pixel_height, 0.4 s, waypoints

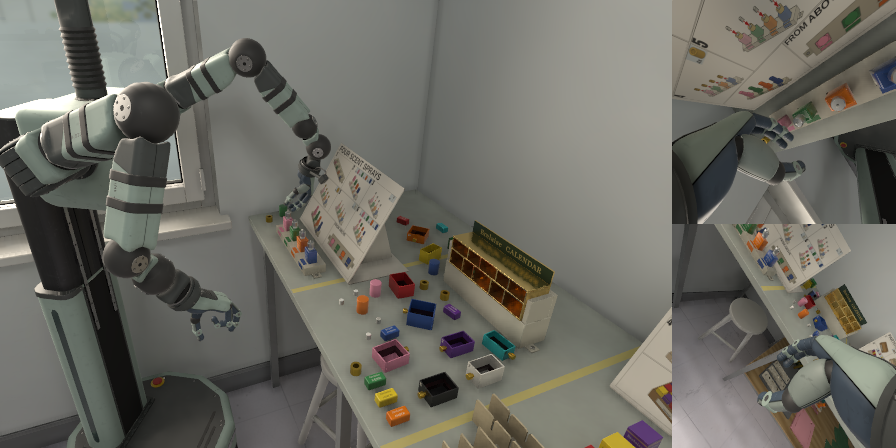R -231 609 703, 0 100 -1, 82 1 57, 48, tips 13 9 105, 20 69 105, 6 70 105, -8 33 55. L -125 563 1212, -70 65 -29, -32 -65 -69, 28, tips 12 -19 104, 20 -60 106, 5 -59 105, -8 -34 55. Base. Camera 708, 1 46 89, 100 -2 0

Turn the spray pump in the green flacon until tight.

R215329100500500500501t500500500i500499500m500500500r500500500 L293207136530439493501t500500500i500500500m500500500r500500500 B500500500
